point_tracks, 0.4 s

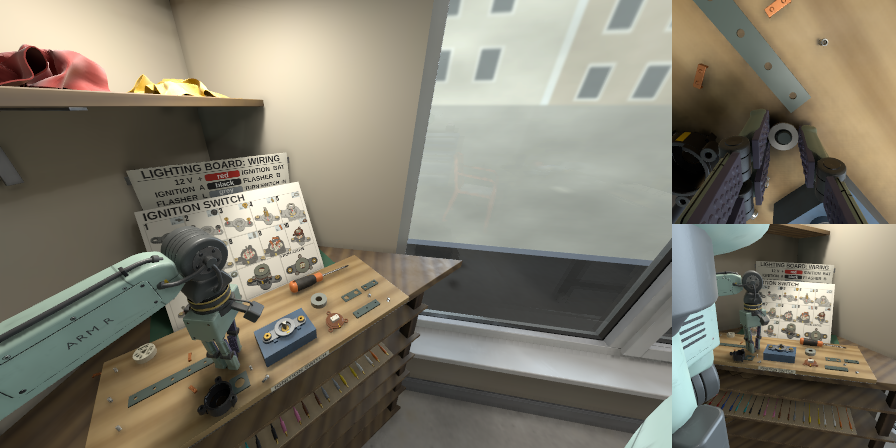R -213 261 453, 0 89 47, 9 -46 88, 22. Base. Camera 484, 0 -88 -47
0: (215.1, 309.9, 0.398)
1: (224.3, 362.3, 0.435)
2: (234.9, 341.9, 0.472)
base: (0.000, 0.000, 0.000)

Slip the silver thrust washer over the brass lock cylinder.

0: (233.0, 280.6, 0.388)
1: (238.6, 335.0, 0.428)
2: (252.7, 319.1, 0.460)
